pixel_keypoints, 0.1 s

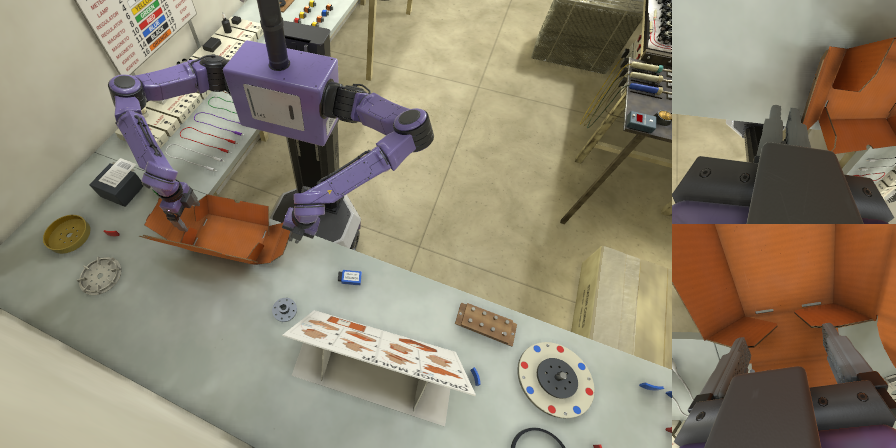R -475 -28 1219, 4 49 87, -22 85 -47, 86. L -125 40 1159, -27 44 86, -93 -34 -12, 9. Base. Camera 1105, -3 -52 -85

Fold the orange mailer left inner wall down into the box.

R338456506360465508346511505 L455486488435504484456517492
